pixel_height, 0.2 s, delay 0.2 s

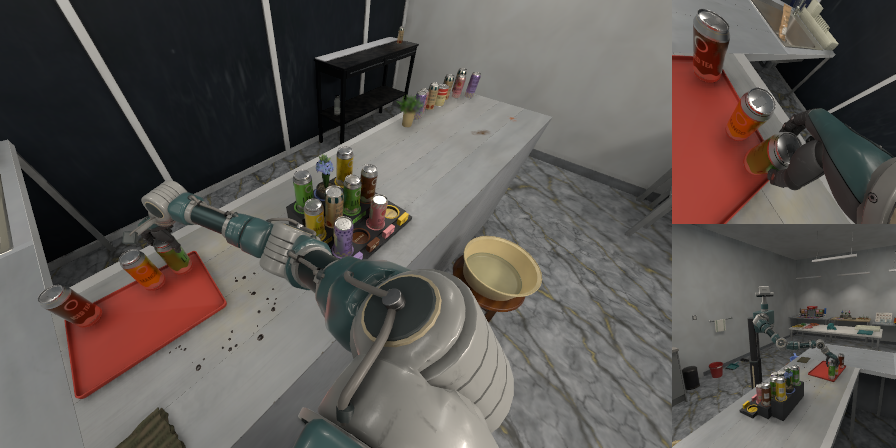R -484 588 456, 0 100 1, -94 0 34, 53, tips 15 12 125, 23 81 126, 6 80 126, -10 40 66, -22 39 59. Base. Head -60 47. Camera 713, 0 74 68, 100 0 0

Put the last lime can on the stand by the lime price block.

R167245123500500500484t501521497i499491499m500491498r500500497l501500497 B500500500
